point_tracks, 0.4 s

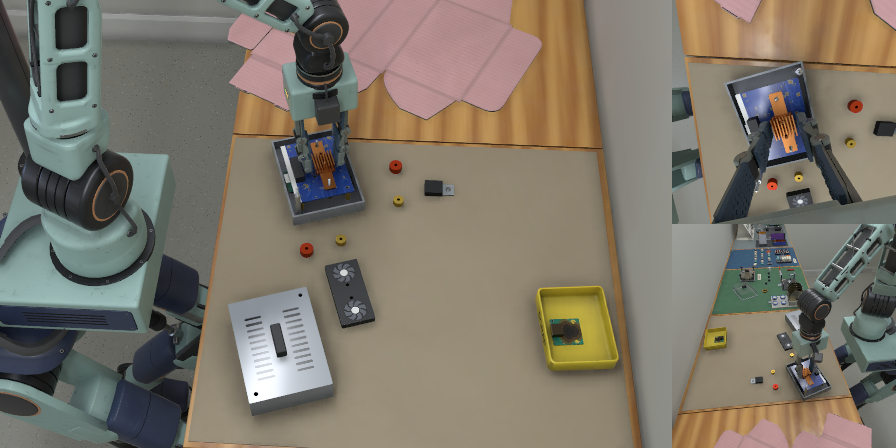R -20 -106 1424, 1 56 83, 97 -22 13, 37. Base. Camera 1176, -1 -57 -82
0: (319.7, 100.9, 1.325)
1: (303.6, 157.4, 1.420)
2: (339.7, 149.7, 1.428)
base: (0.000, 0.000, 0.000)

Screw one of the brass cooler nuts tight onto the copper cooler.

0: (319.6, 97.1, 1.316)
1: (303.7, 154.1, 1.412)
2: (339.5, 146.5, 1.419)
